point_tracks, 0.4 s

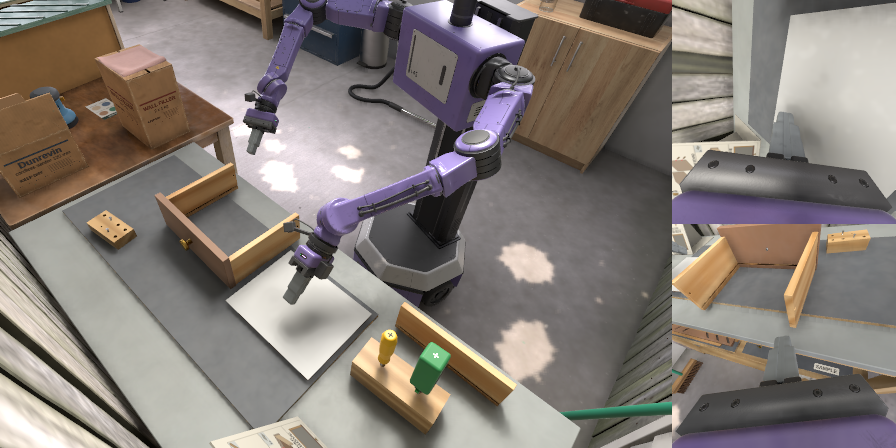R -262 -231 1236, -29 95 -11, -94 -26 20, 0. L -101 164 895, -51 85 15, 45 11 88, 0. Base. Camera 1624, 4 -67 -74
0: (262.6, 113.3, 1.249)
1: (253.6, 149.5, 1.234)
2: (247.8, 148.1, 1.238)
10: (316.7, 251.1, 0.876)
11: (292.5, 295.6, 0.904)
12: (287.6, 296.0, 0.886)
base: (0.000, 0.000, 0.000)

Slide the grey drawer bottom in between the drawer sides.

0: (262.6, 113.2, 1.249)
1: (253.6, 149.5, 1.234)
2: (247.8, 148.0, 1.238)
10: (316.5, 253.3, 0.881)
11: (292.6, 297.4, 0.909)
12: (287.7, 298.0, 0.891)
